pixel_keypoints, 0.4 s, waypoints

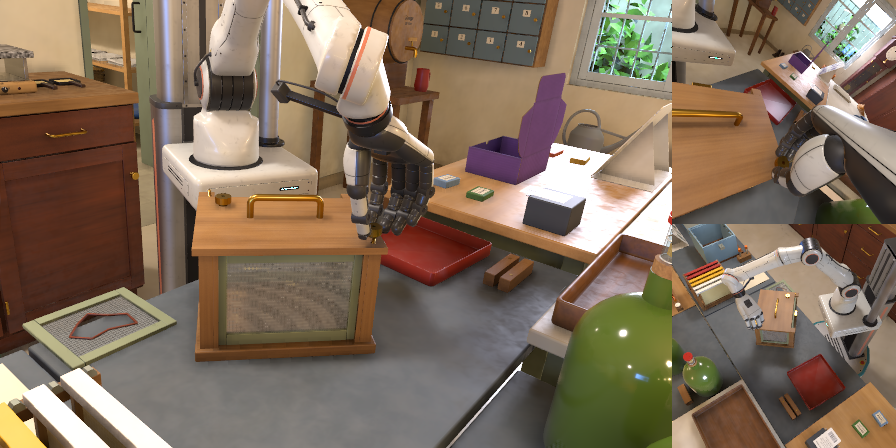R 54 -2 874, -6 92 39, 53 -30 79, 18, tips 21 47 176, 30 86 177, 5 88 177, -18 84 173, -39 87 155. Base. Camera 1282, 8 -92 -38

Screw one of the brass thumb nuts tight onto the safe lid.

R539390504529503511536497497t501516495i500494498m501492498r500500500l500499500 B500500500
